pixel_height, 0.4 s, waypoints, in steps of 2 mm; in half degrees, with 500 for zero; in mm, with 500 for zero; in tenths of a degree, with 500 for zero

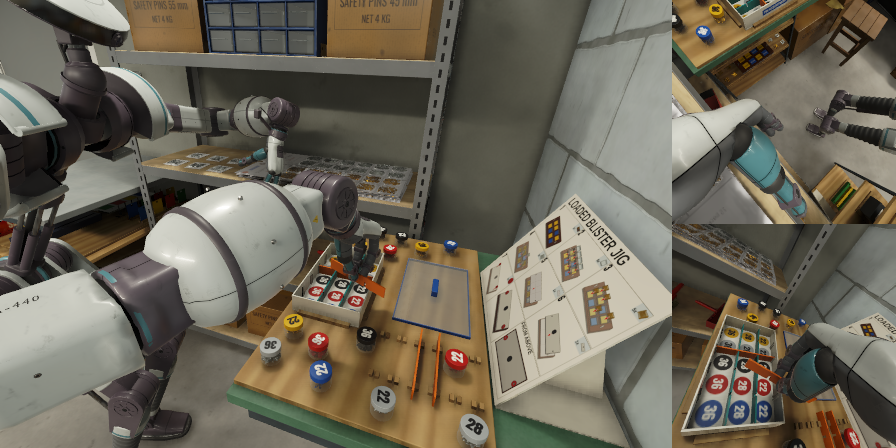R 58 396 579, 4 100 7, 67 -8 74, 0, tips 21 50 153, 33 67 154, 9 68 154. L -280 368 1078, -73 67 13, -52 -67 52, 119, tips 21 14 152, 30 -130 154, 6 -130 154. Base. Camera 1352, 2 44 90, 100 -4 0

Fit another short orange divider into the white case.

R340260472500455505501t503522492i498490496m499491496 L251179492 B500500500
